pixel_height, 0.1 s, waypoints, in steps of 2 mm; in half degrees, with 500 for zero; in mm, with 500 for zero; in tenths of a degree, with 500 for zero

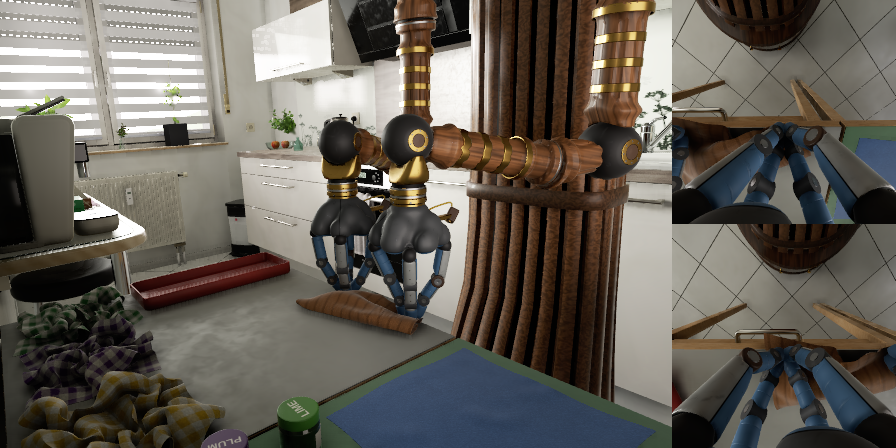R 5 320 871, 0 100 0, -15 0 -99, 0, tips 0 -10 180, 11 -1 180, 0 9 180, -10 0 180. L 111 317 737, 0 100 -1, 99 0 -15, 1, tips 0 11 182, 9 1 184, 0 -9 183, -9 1 183. Base. Camera 1100, -1 22 98, 100 5 0

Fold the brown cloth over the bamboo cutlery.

R347284389501500500500t500514491i480501487m500478487r520499487 L409307390500500500499t500480489i472499484m500528485r527499486 B500500500
